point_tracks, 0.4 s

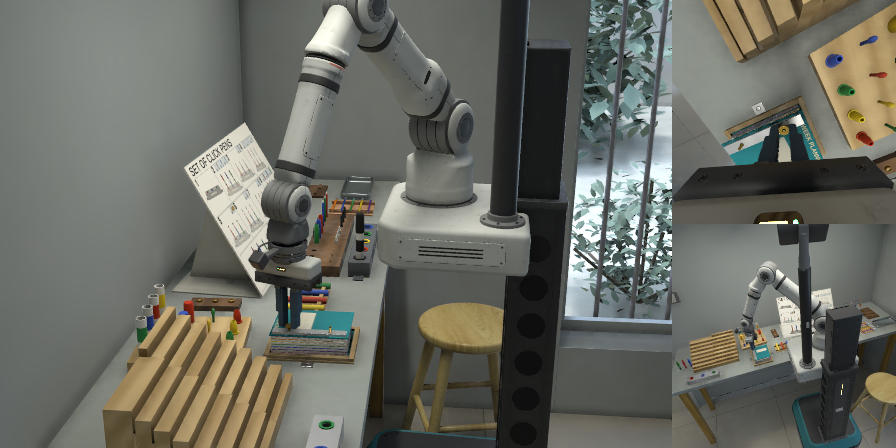R -84 173 1618, 0 95 32, -90 -14 42, 14. Base. Camera 1531, 0 -95 -32
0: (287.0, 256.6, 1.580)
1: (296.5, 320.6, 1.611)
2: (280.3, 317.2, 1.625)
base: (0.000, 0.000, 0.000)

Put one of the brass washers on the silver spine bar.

0: (287.1, 259.0, 1.582)
1: (295.2, 322.7, 1.615)
2: (281.8, 319.8, 1.626)
